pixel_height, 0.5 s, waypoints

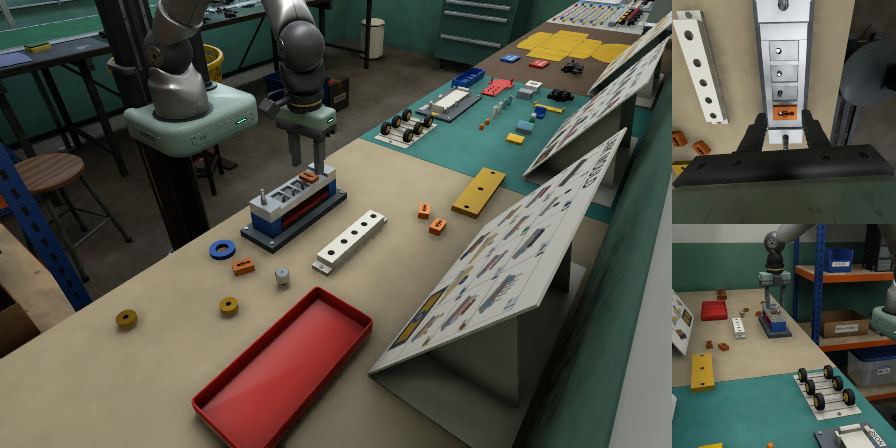R -57 407 701, 0 100 0, -83 0 56, 46. Camera 516, 0 63 78, 100 0 0

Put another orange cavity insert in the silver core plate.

R260188134500438500508
